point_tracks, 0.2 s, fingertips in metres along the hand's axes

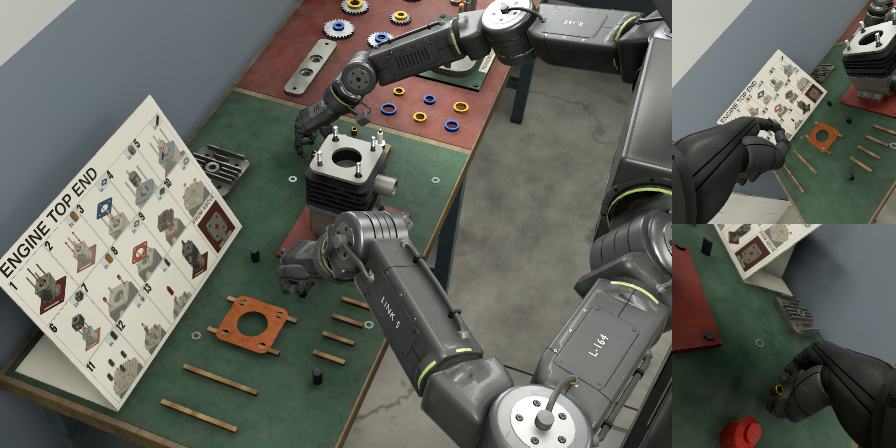R -46 -143 1696, 0 69 73, -99 9 -9, 15, tips 13 20 105, 13 59 105, 5 36 62, -8 34 56, -18 33 50. L -32 90 1126, 0 69 73, 80 44 -41, 0, tips 28 -65 79, 24 -92 102, 5 -34 54, -8 -32 49, -18 -32 46. Base. Camera 1954, 1 -68 -73
0: (311.1, 103.9, 1.608)
1: (320.8, 150.6, 1.697)
2: (303.2, 152.1, 1.694)
3 thumb: (0.013, 0.020, 0.105)
4 index: (0.013, 0.059, 0.105)
5 middle: (0.005, 0.036, 0.062)
6 ring: (-0.008, 0.034, 0.056)
7 little: (-0.018, 0.033, 0.050)
10: (309.4, 228.7, 1.039)
11: (317.0, 294.3, 1.122)
12: (305.2, 287.1, 1.130)
13 thumb: (0.028, -0.065, 0.079)
14 index: (0.024, -0.092, 0.102)
15 middle: (0.005, -0.034, 0.054)
16 ring: (-0.008, -0.032, 0.049)
17 little: (-0.018, -0.032, 0.046)
base: (0.000, 0.000, 0.000)

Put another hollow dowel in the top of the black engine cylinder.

0: (310.7, 103.6, 1.608)
1: (320.5, 150.3, 1.697)
2: (302.9, 151.7, 1.694)
7 little: (-0.018, 0.033, 0.049)
10: (309.5, 228.7, 1.039)
11: (317.0, 294.2, 1.122)
12: (305.2, 287.0, 1.130)
14 index: (0.024, -0.093, 0.102)
16 ring: (-0.008, -0.031, 0.049)
